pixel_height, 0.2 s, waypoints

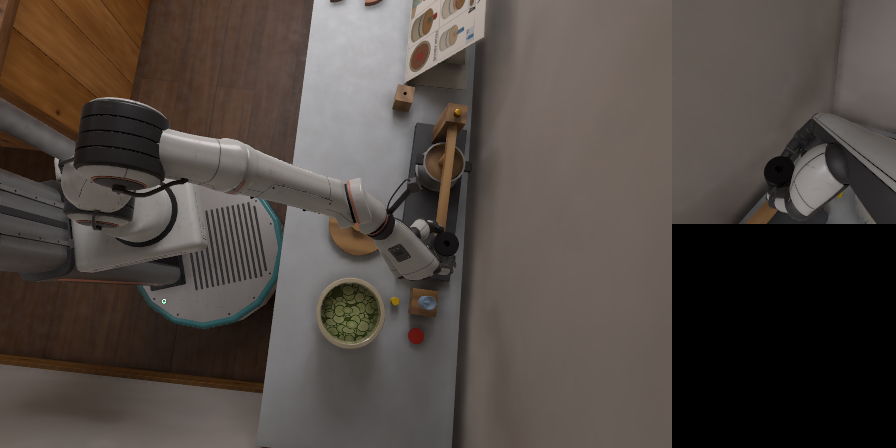R 260 973 112, 63 74 23, 35 -1 -94, 31, tips 23 30 176, 22 102 178, 9 64 89, -14 61 79, -31 59 72. Base. Camera 1209, 1 99 16, 100 -1 0

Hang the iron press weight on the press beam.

R442244227500500500485t505533491i504469492m500499501r500500499l501499501 B500499500
